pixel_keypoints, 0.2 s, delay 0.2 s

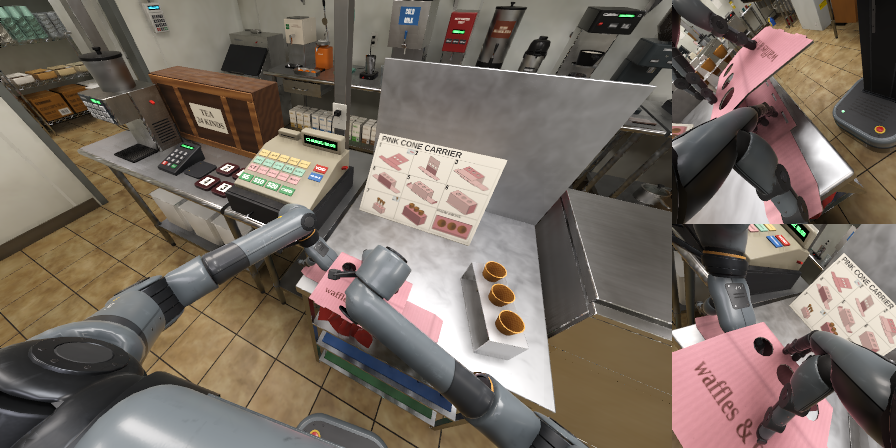R 81 148 613, -2 73 69, 17 -67 72, 96, tips 17 -14 121, 29 106 123, 6 108 124, -18 107 121. L -43 164 739, -6 67 74, -87 -40 29, 96, tips 17 37 106, 32 -130 107, 6 -129 109, -20 -131 104. Base. Camera 1531, 0 -70 -72

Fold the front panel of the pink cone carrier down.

R527568490527621554531562499t499502501i500500500m500499501r500500500 L486544503469563502501590505t500500500i500501501m500507504r500500500 B500500500
